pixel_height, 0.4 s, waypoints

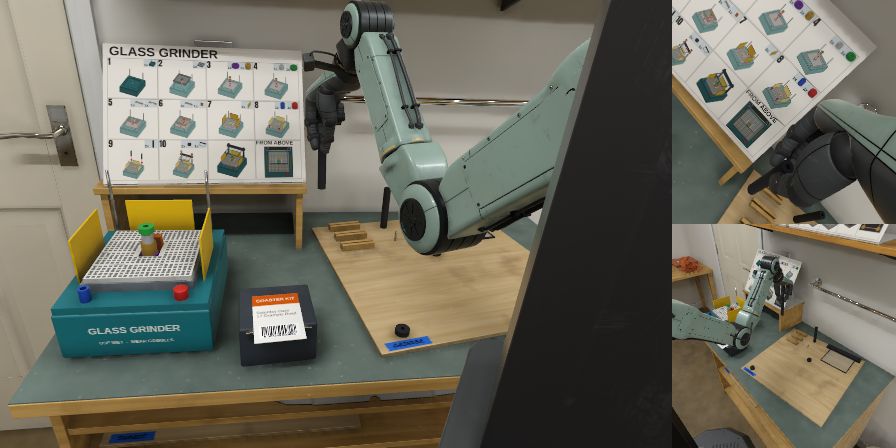R -16 246 879, 0 100 2, -41 -1 91, 7, tips 20 42 148, 31 68 150, 8 69 150, -13 51 67. Base. Camera 509, 2 44 90, 100 -5 0

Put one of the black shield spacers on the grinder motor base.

R254128297501504501493t501510497i499495498m500495498r500500500 B500500500
